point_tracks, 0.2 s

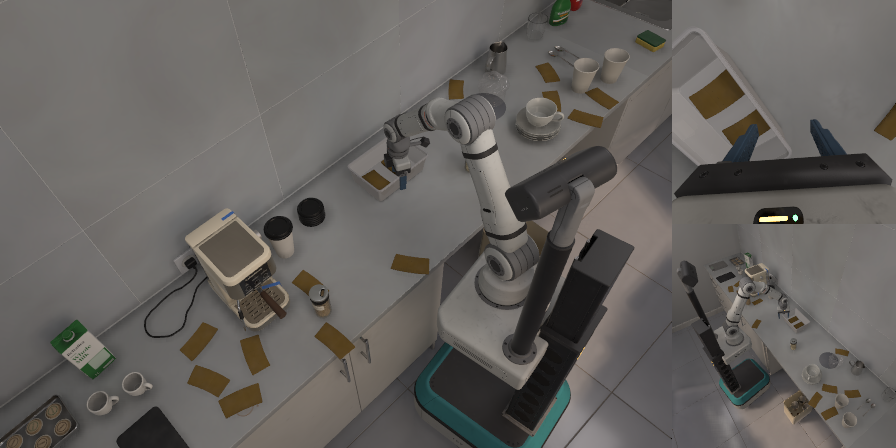R 211 -157 1867, 11 59 80, 24 76 -60, 74. Base. Camera 1534, -11 -59 -80
0: (397.4, 151.3, 1.771)
1: (393.8, 166.3, 1.895)
2: (402.4, 186.4, 1.839)
base: (0.000, 0.000, 0.000)

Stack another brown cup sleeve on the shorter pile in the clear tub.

0: (397.8, 159.7, 1.752)
1: (389.7, 176.2, 1.874)
2: (407.4, 193.0, 1.823)
